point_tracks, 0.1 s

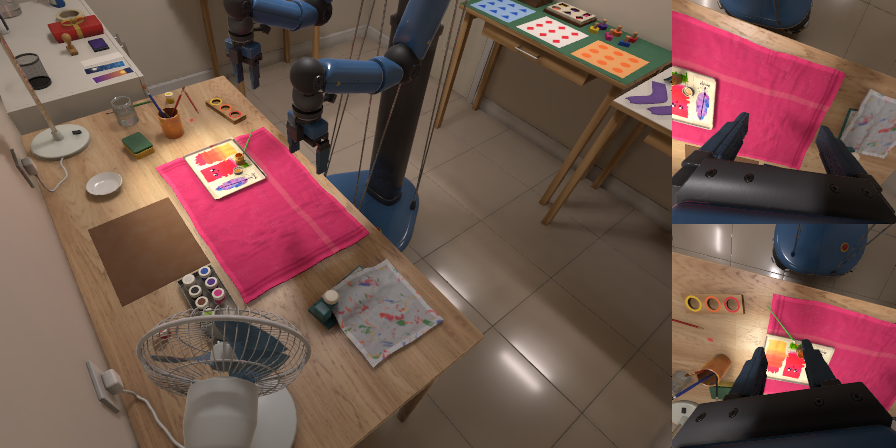R -270 -437 1233, -5 64 76, 86 41 -29, 49. L -71 -168 1019, -5 64 76, 69 58 -44, 94. Base. Camera 1656, 5 -64 -76
0: (241.5, 41.1, 1.142)
1: (237.5, 76.4, 1.243)
2: (255.6, 83.5, 1.223)
10: (306.6, 116.3, 0.928)
11: (321.9, 168.3, 0.994)
12: (292.3, 145.4, 1.044)
base: (0.000, 0.000, 0.000)

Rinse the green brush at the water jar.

0: (238.8, 42.6, 1.136)
1: (235.8, 79.2, 1.233)
2: (252.2, 83.7, 1.222)
10: (306.7, 116.3, 0.928)
11: (321.9, 168.2, 0.994)
12: (292.3, 145.3, 1.045)
